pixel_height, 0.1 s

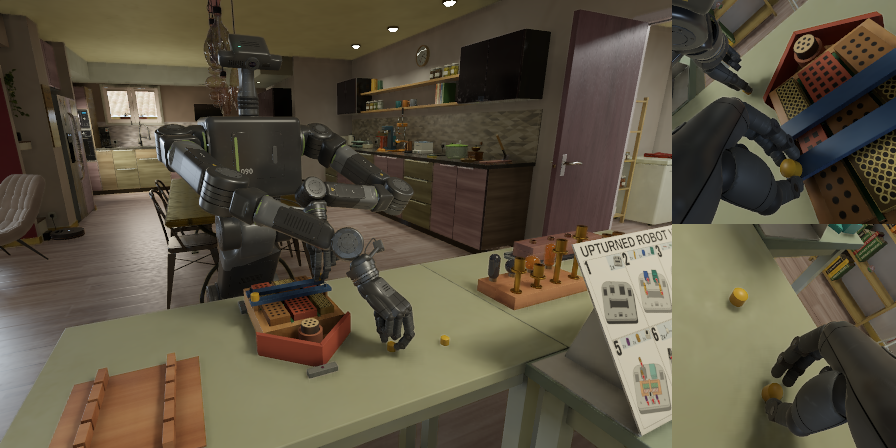R 114 436 678, 0 100 0, 80 0 -60, 19, tips 15 31 125, 24 66 125, 7 64 126, -10 40 66, -21 39 60. L -51 369 877, -3 100 1, -40 -2 92, 15, tips 15 -29 125, 24 -58 126, 6 -60 127, -10 -40 63, -22 -40 57. Base. Camera 462, 0 26 97, 100 1 0

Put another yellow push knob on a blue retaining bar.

R391342016500500500492t500505500i500496500m500494500r500500499l500500499 L317273093500500500510t500505499i500493499m500493499r500500501l500500500 B500500500
